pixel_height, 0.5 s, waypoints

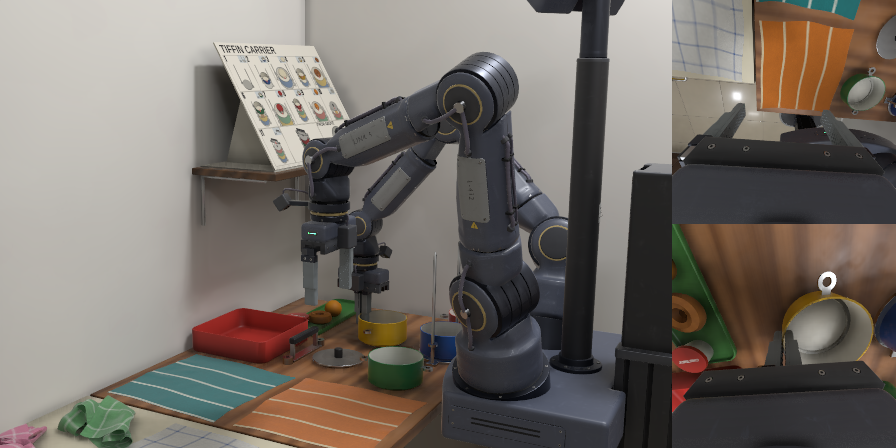R 65 578 1906, 0 100 0, 84 0 -54, 3. L -10 378 1418, 0 100 0, 47 0 88, 110. Base. Camera 625, 0 18 98, 100 -1 0

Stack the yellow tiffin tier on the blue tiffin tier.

R384242233500496500497 L328288247 B500500500
